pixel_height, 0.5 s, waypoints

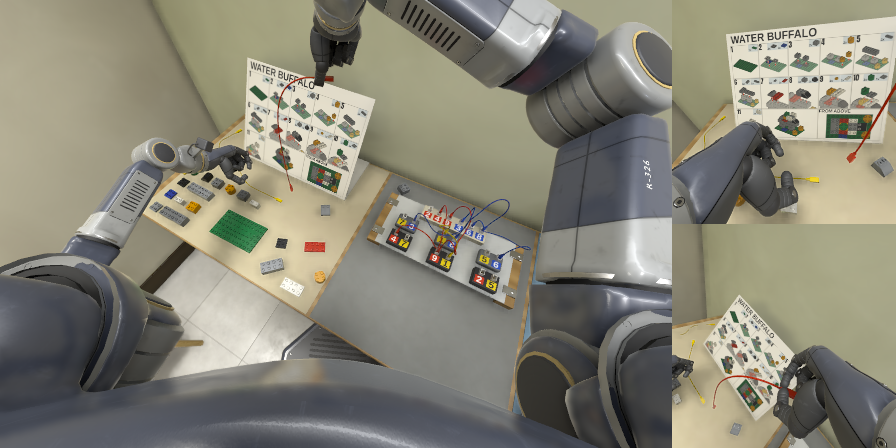R -29 253 454, -17 98 2, 9 0 100, 0, tips 18 37 106, 20 52 107, 6 45 63, -10 43 56, -22 42 51. L -259 539 476, 50 86 -5, -10 0 -100, 12, tips 18 -28 106, 18 -67 108, 6 -43 74, -10 -40 66, -22 -39 59. Base. Camera 669, 0 87 49, 100 0 0

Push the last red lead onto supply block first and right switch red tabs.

R320080416500502500500t500504498i500495497m500500500r500499500l501499501 L253176123500499500499t500500500i500500500m499500500r500500500l500500499 B500500500
